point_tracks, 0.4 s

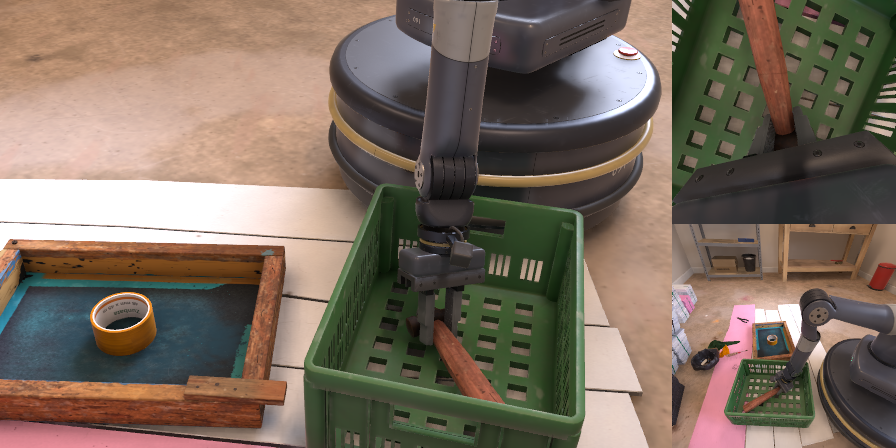R 142 151 1013, -1 97 23, -91 8 -40, 28. Camera 769, 0 -82 -58
0: (441.6, 248.4, 0.986)
1: (452.2, 329.6, 1.023)
2: (422.7, 334.5, 1.004)

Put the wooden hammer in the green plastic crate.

0: (441.2, 255.7, 0.995)
1: (443.4, 337.1, 1.027)
2: (431.2, 339.3, 1.019)
